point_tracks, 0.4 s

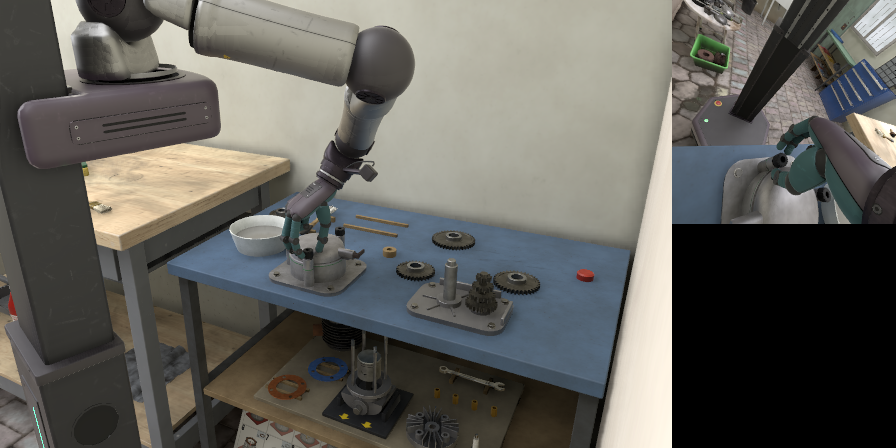R -53 50 1145, 2 92 39, -89 20 -42, 28, tips 14 25 125, 23 68 125, 6 69 125, -10 41 61, -22 39 56. Base. Camera 572, -1 -92 -38
0: (306.2, 191.3, 1.097)
1: (319.1, 245.2, 1.155)
2: (297.3, 250.4, 1.134)
3: (0.014, 0.025, 0.125)
4: (0.023, 0.068, 0.125)
5: (0.006, 0.069, 0.125)
6: (-0.010, 0.041, 0.061)
7: (-0.022, 0.039, 0.056)
base: (0.000, 0.000, 0.000)

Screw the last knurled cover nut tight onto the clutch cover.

0: (305.7, 190.3, 1.099)
1: (309.8, 242.0, 1.167)
2: (305.9, 252.0, 1.124)
3: (0.014, 0.026, 0.125)
4: (0.024, 0.068, 0.125)
5: (0.006, 0.068, 0.125)
6: (-0.010, 0.041, 0.064)
7: (-0.022, 0.039, 0.059)
